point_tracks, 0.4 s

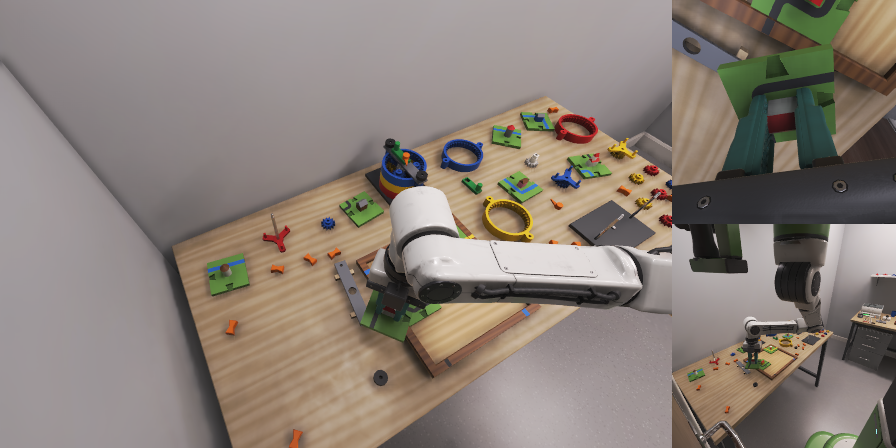R 96 148 585, -6 66 74, 92 33 -22, 22. Base. Head -41 54. Camera 657, 0 -59 -81
0: (403.7, 268.6, 0.496)
1: (378.0, 302.3, 0.590)
2: (400.7, 311.5, 0.581)
base: (0.000, 0.000, 0.000)
head: (-0.709, 0.945)

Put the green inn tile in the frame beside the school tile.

0: (443.0, 277.8, 0.492)
1: (417.7, 317.2, 0.579)
2: (437.3, 314.4, 0.582)
